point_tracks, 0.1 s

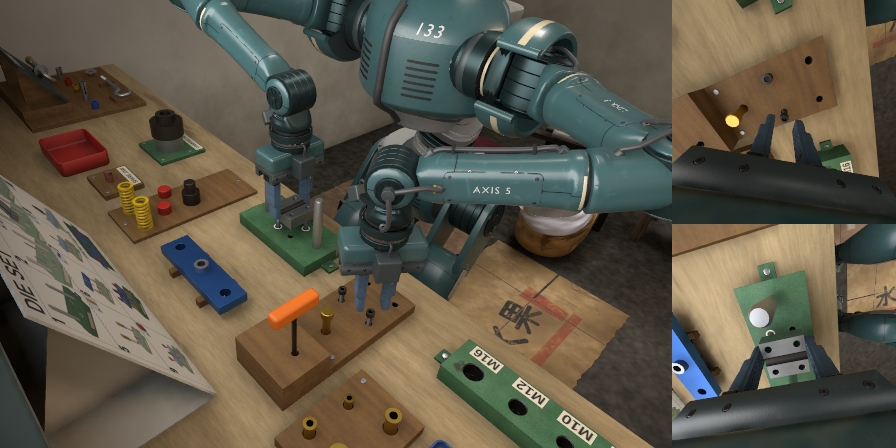R -82 -35 862, -7 79 61, 73 -38 57, 56. L 52 110 694, -7 79 61, 99 -3 16, 26. Base. Camera 573, 7 -79 -61
0: (289.7, 143.6, 0.789)
1: (271.9, 211.2, 0.840)
2: (305.3, 196.2, 0.883)
10: (382.7, 234.5, 0.621)
11: (387.0, 298.6, 0.698)
12: (355.8, 300.3, 0.690)
base: (0.000, 0.000, 0.000)

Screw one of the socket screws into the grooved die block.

0: (288.3, 142.9, 0.788)
1: (272.9, 209.7, 0.842)
2: (302.0, 196.6, 0.880)
10: (382.8, 234.4, 0.621)
11: (387.1, 298.5, 0.698)
12: (355.9, 300.2, 0.690)
